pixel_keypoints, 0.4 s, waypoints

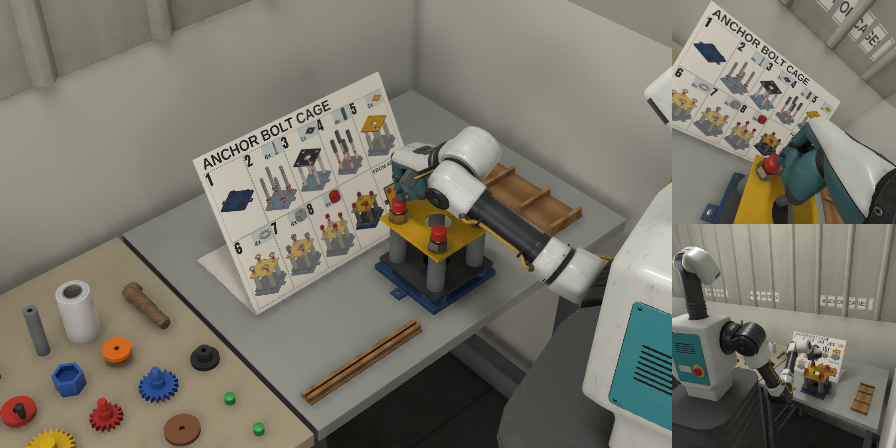R 115 -50 1654, -14 63 76, -53 -69 48, 0, tips 21 44 80, 17 49 125, 6 44 75, -10 40 66, -22 38 59. Base. Camera 1237, -2 -75 -66

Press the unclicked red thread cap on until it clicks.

R577390503569468502562456502t500500500i500499500m500500501r500500500l500500500 B500500500
